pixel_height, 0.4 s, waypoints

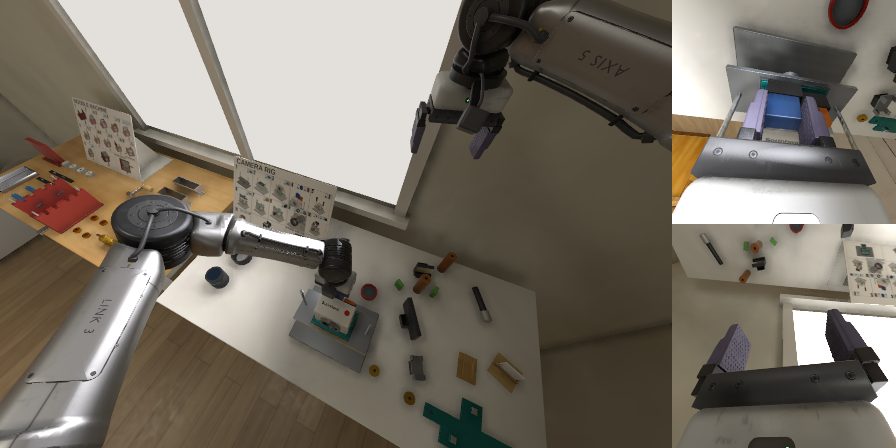R 193 232 349, 0 100 0, -99 0 16, 94. L -2 613 231, 0 100 -1, 91 0 -42, 39. Base. Camera 780, 0 80 60, 100 0 0

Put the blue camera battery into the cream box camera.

R445143548 L334289158500500500510 B500500500
